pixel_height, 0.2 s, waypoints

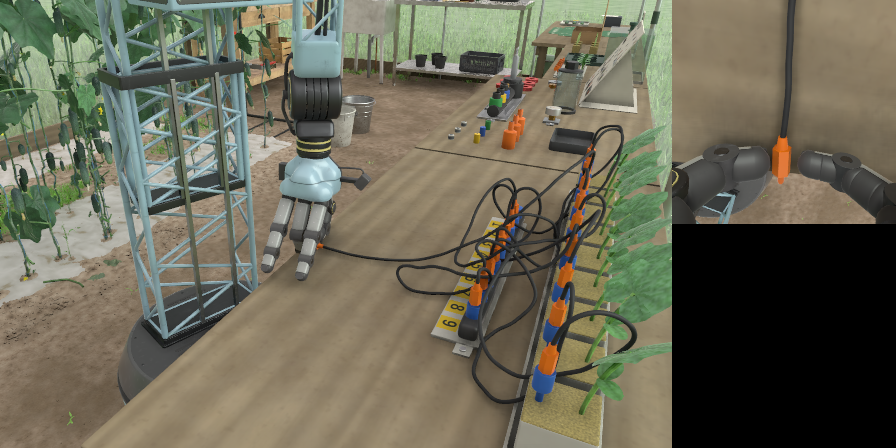R -39 488 873, -2 100 -5, -35 -5 -94, 21, tips 0 -24 158, 30 121 160, 0 21 160, -30 125 157. Base. Camera 495, 0 45 89, 100 -1 0

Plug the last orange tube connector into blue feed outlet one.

R312245007500500500494t500503500i500504496m500496500r500500500 B500500500
